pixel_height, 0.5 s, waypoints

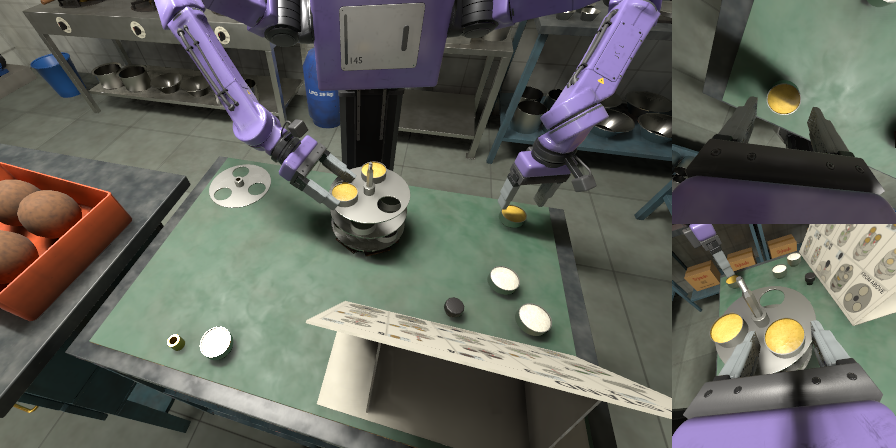R -11 460 465, 78 50 -38, -43 0 -90, 72. L 392 529 481, 0 100 0, -100 0 -6, 72. Camera 613, -4 78 63, 100 5 0

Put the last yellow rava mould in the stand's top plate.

R316172172500457500500 L521199084500500500500
